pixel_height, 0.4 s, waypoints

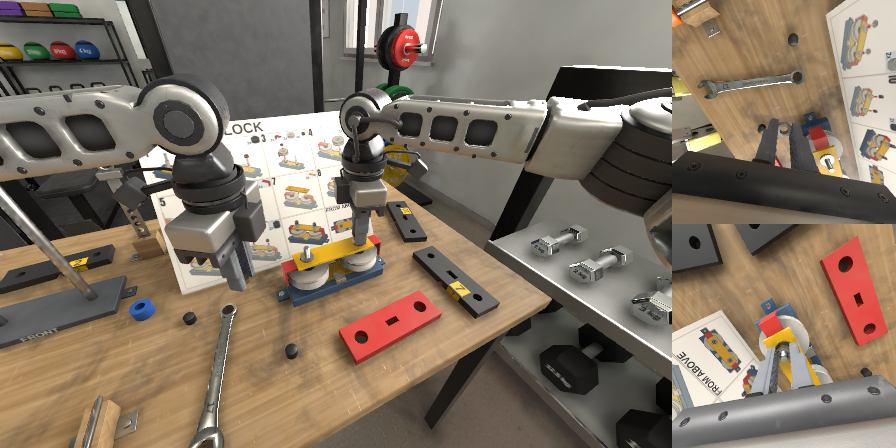R 44 283 363, 0 100 -1, 15 -1 -99, 16. L -132 257 235, 0 100 0, 17 0 99, 16. Base. Head 0 36. Camera 379, 0 58 81, 100 0 0

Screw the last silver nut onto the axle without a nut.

R358233096500609500484 L240274122500500500484 B500500500 E500500
